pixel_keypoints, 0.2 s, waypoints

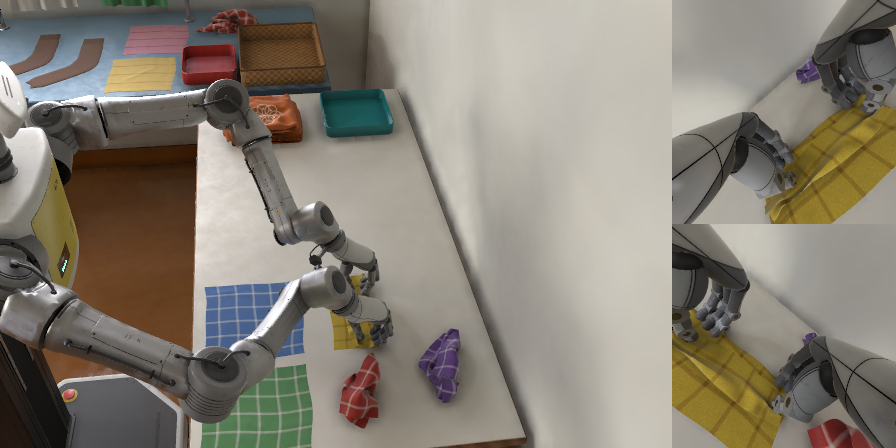R 74 256 1597, -3 74 68, 98 -12 17, 13, tips 16 36 134, 25 65 135, 7 65 135, -11 66 131. L 53 157 1705, -2 74 67, -100 -3 -1, 12, tips 16 -36 134, 25 -65 135, 6 -65 136, -11 -66 131. Base. Camera 1288, 2 -74 -68

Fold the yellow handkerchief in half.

R534613501525664501536662501t500500499i499500500m500500500r500500500 L523542500513593500529593500t500500500i500500500r500500500 B500500500
